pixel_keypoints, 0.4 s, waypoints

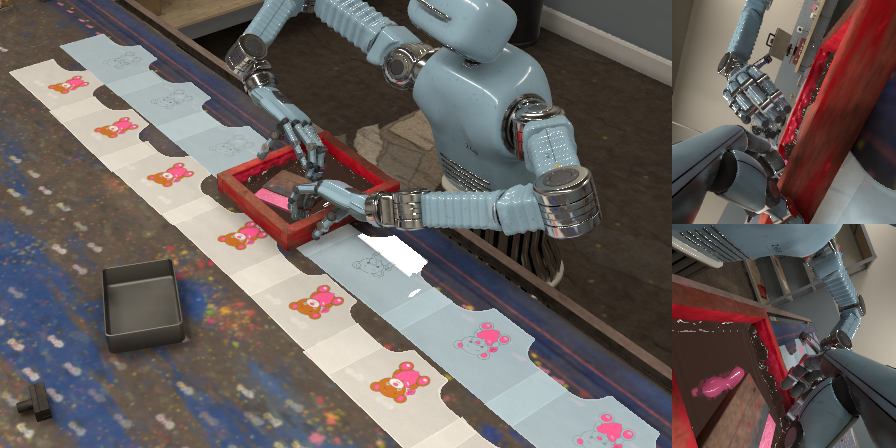R -95 -122 1901, -26 94 24, 80 35 -49, 108, tips 16 18 125, 25 159 125, 7 159 125, -11 160 120, -28 159 100. L -47 1 1808, -53 74 42, 59 68 -44, 25, tips 16 -68 129, 25 -109 127, 7 -110 127, -11 -111 122, -27 -112 106. Camera 1139, -1 -79 -61

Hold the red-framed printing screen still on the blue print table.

R467325500t500500500i500500500m500500500r500499500l500500500 L508429500483512500468485501t500507499i500508500m500501500r500500500l500508500
